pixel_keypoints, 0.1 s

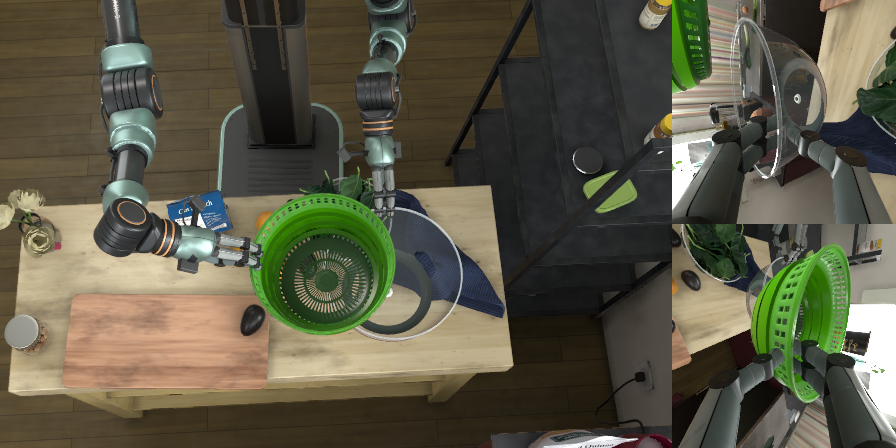R -145 61 1345, 80 24 55, 60 -24 -76, 0, tips 0 -8 144, 12 8 147, -12 8 147. L 94 -28 1554, 7 98 18, -7 -18 98, 2, tips 0 12 143, 12 -8 146, -12 -8 146. Camera 2655, 0 -33 -94

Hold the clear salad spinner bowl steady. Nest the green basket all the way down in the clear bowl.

R379522500435546504443541502t500525485i500478487m500478488 L532380498533469496534471499t500481491i500520488m500519489
